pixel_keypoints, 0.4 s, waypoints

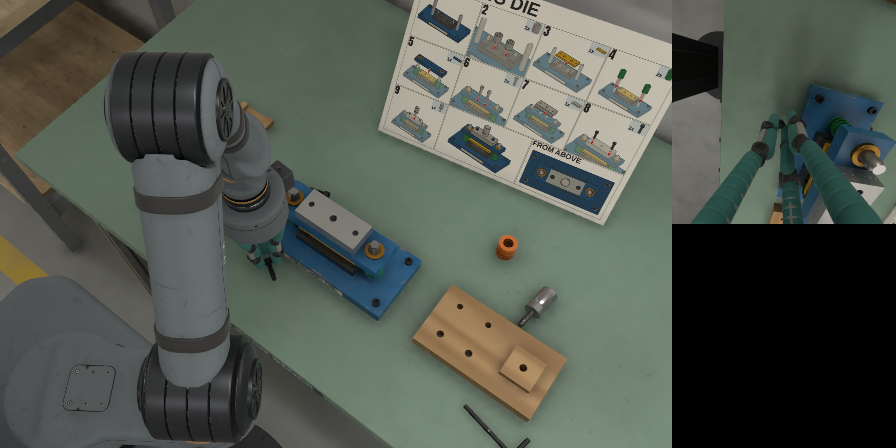R -110 50 1038, 4 47 88, -31 -83 46, 15. Camera 970, -4 -48 -88

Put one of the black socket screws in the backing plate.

R466466363453497395447478380
